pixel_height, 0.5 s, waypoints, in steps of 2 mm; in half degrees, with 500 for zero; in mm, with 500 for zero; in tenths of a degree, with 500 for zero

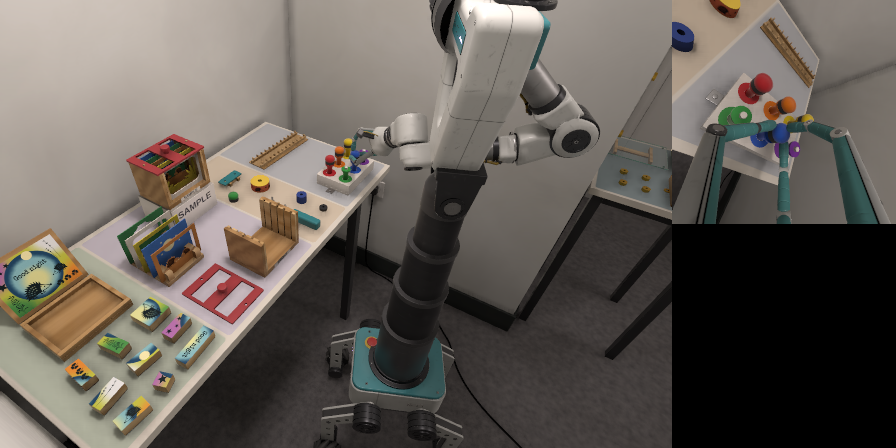R 90 691 1094, -43 65 63, 52 -39 76, 22, tips 0 -20 199, 9 6 199, -19 11 199. Base. Camera 1595, 3 68 74, 100 -4 0

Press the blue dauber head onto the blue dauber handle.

R354154447500500500485t499526490i472482485m534477483 B500499500
